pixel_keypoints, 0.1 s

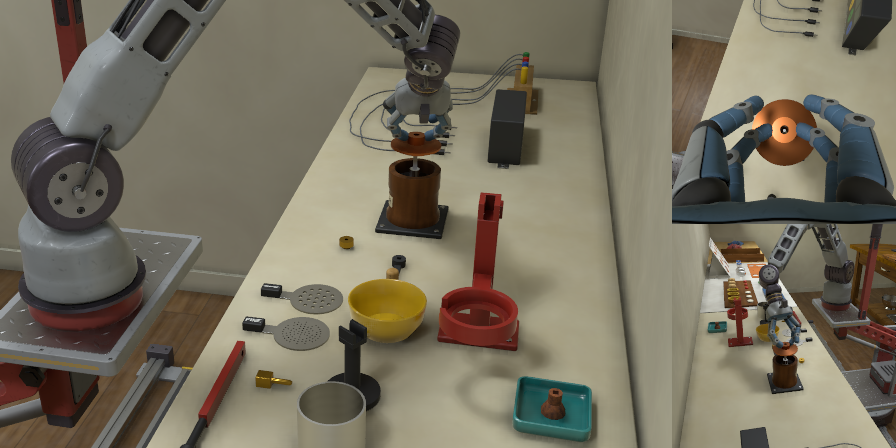R 145 -178 1635, -2 38 92, 100 0 2, 44, tips 19 -30 147, 18 30 147, -18 21 146, -18 -21 146. Camera 1619, 0 -88 -47

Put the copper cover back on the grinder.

R586306501559356501597356501t500500500i500500500m500481493r500519493
